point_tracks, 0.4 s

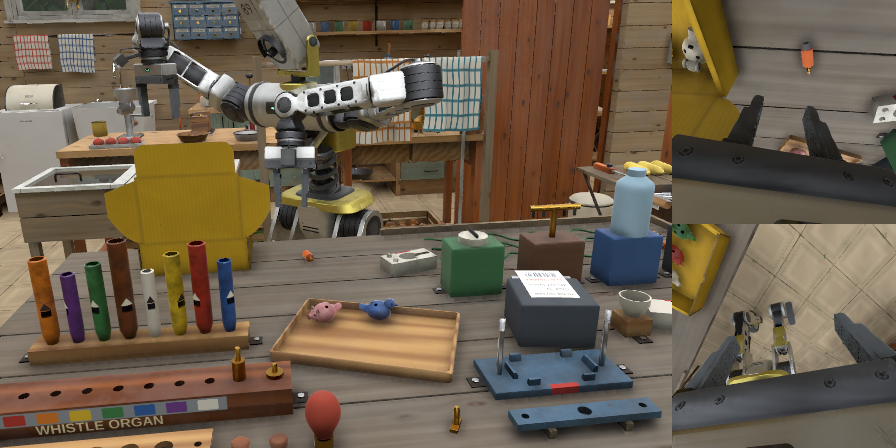R -448 -284 1439, 2 95 30, -81 -16 56, 110. L -99 -49 1248, 0 100 3, 100 0 -9, 47. Base. Camera 469, -2 -95 -30
0: (153.5, 62.8, 1.403)
1: (176.0, 112.8, 1.403)
2: (143.4, 110.5, 1.476)
10: (290.3, 146.5, 1.245)
11: (305.4, 200.9, 1.245)
12: (275.6, 200.9, 1.251)
base: (0.000, 0.000, 0.000)

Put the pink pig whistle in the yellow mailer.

0: (153.5, 62.8, 1.403)
1: (175.9, 112.9, 1.403)
2: (143.3, 110.5, 1.476)
10: (310.6, 156.1, 1.167)
11: (323.8, 214.8, 1.162)
12: (292.7, 213.3, 1.177)
